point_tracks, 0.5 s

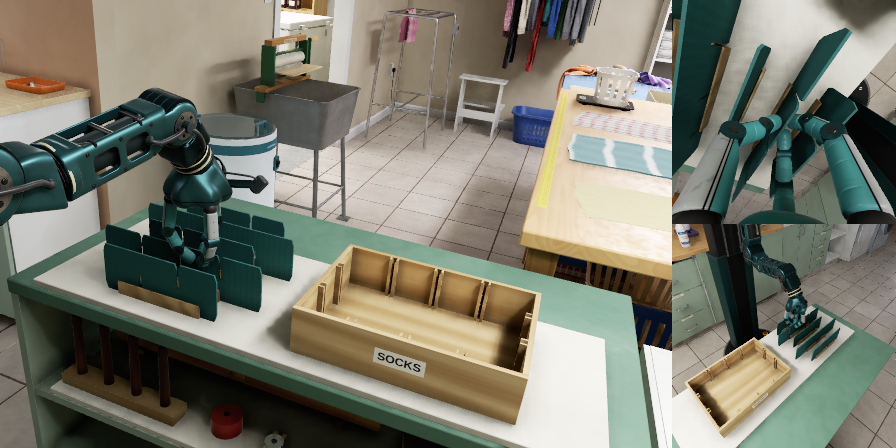R -216 47 908, -9 91 41, -38 35 -86, 9, tips 0 -12 152, 11 6 153, -11 6 153. Base. Camera 524, 9 -91 -41
0: (196.8, 181.1, 0.859)
1: (202.8, 249.3, 0.920)
2: (192.2, 256.4, 0.895)
3: (0.000, -0.012, 0.152)
4: (0.011, 0.006, 0.153)
5: (-0.011, 0.006, 0.153)
base: (0.000, 0.000, 0.000)

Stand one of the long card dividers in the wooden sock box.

0: (196.7, 183.1, 0.860)
1: (201.4, 251.9, 0.918)
2: (193.7, 257.1, 0.900)
3: (0.000, 0.008, 0.141)
4: (-0.014, -0.008, 0.137)
5: (0.014, -0.008, 0.137)
